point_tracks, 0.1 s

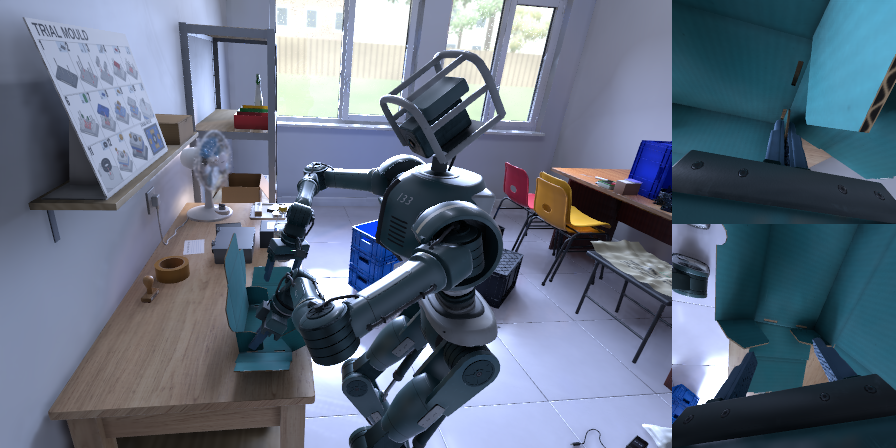R -166 154 1160, -31 86 41, -79 0 -61, 78. L -208 303 987, -59 76 26, 9 39 -92, 3. Base. Camera 703, 6 -92 -38
0: (290.1, 240.8, 1.111)
1: (293.5, 272.9, 1.190)
2: (264.7, 275.8, 1.130)
10: (279.5, 308.6, 0.956)
11: (253.1, 344.8, 0.977)
12: (254.0, 338.9, 0.998)
base: (0.000, 0.000, 0.000)

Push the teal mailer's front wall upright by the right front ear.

0: (291.2, 240.2, 1.115)
1: (300.5, 274.9, 1.186)
2: (265.0, 274.6, 1.139)
10: (279.1, 309.9, 0.957)
11: (253.2, 346.7, 0.977)
12: (254.1, 340.4, 1.000)
